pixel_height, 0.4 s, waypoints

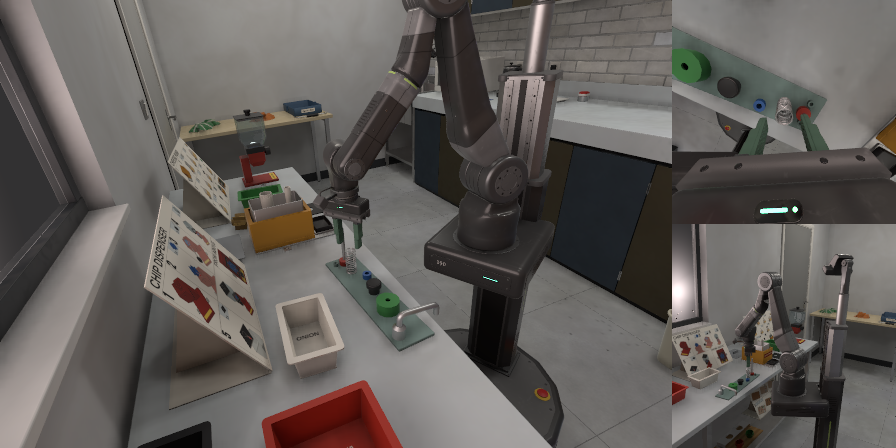R -9 458 794, 0 100 0, -82 0 58, 46. Base. Camera 564, -4 45 89, 100 9 0

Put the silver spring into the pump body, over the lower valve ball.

R349249077500500500500 B500500500
